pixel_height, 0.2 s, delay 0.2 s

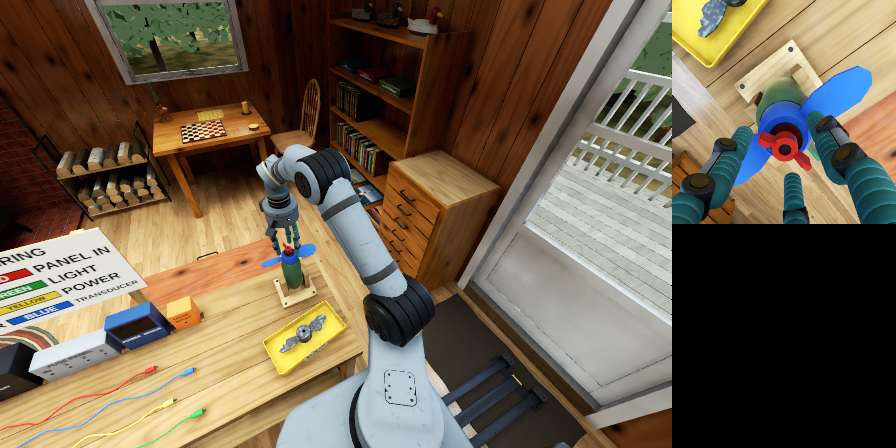R -163 675 600, 0 100 1, -85 0 -53, 55. Camera 928, 0 69 73, 100 0 0

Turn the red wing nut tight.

R287246253500398500500
